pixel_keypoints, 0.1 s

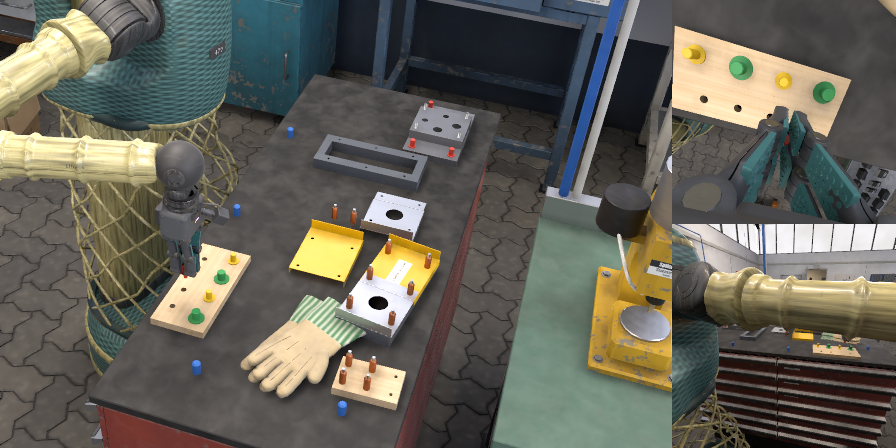R -289 77 1655, -7 78 62, -31 58 -75, 5. Base. Camera 1214, 7 -78 -62

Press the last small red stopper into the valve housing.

R369459516372528514368537517 B500500500
